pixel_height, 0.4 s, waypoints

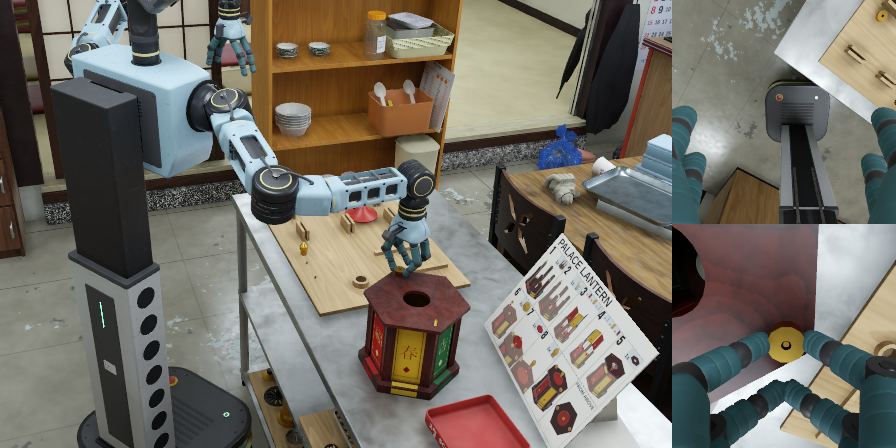R 199 916 1354, 0 100 0, -75 0 66, 18, tips 18 -15 130, 19 19 131, -19 5 126, -19 -5 126. L -267 684 1990, 0 100 0, 82 0 -57, 112, tips 19 66 131, 19 -66 131, -19 -66 131, -19 66 131. Base. Camera 1126, 2 52 86, 100 -5 0

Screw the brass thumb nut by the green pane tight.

R407266211500550500485t500532481i500454466m500469474r500532474 L230064442 B500500500
